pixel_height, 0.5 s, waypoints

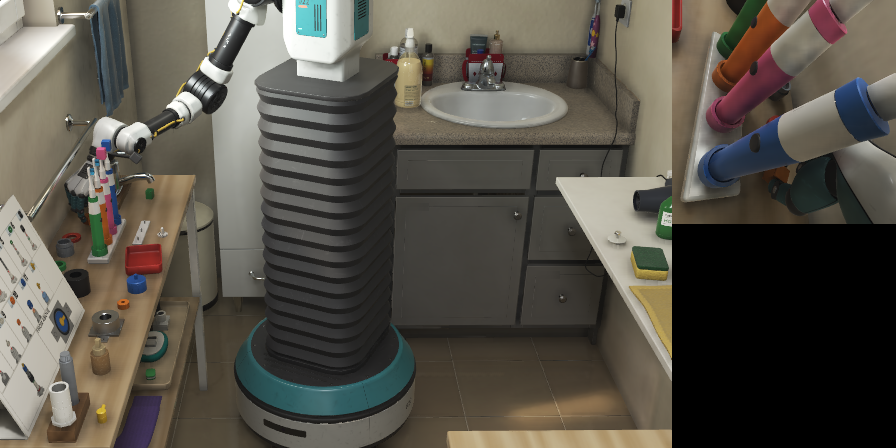R -637 1008 2077, -13 99 7, -50 0 -87, 5, tips 15 32 124, 16 60 125, 6 44 70, -10 40 61, -21 40 55. Base. Camera 1040, 0 44 90, 100 0 0

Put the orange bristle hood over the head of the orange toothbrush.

R112188077500496500495t501512496i502489496m500500496r500501497l500501497
